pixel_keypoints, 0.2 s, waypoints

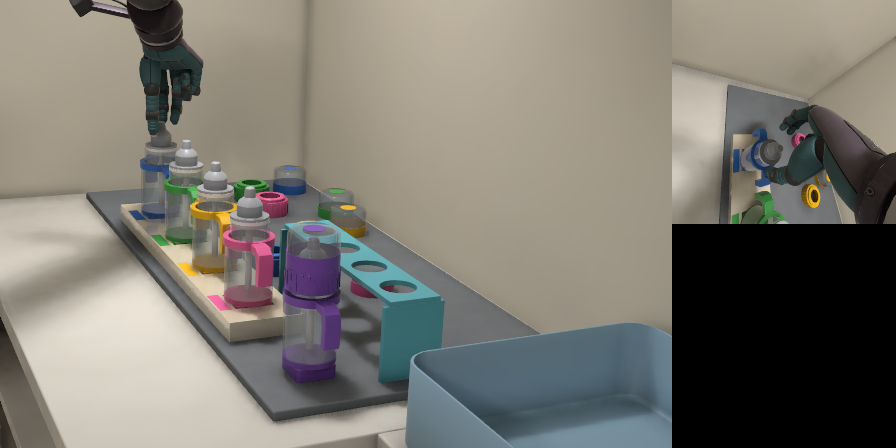R -252 -151 1619, -4 96 29, 13 -28 95, 64, tips 16 7 125, 24 85 126, 6 86 125, -10 41 61, -22 41 54. Base. Camera 1315, 4 -96 -29

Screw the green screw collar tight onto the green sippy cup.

R333189502323322497342305507t500492500i500509500m500508500r500500501l501500503 B499501500
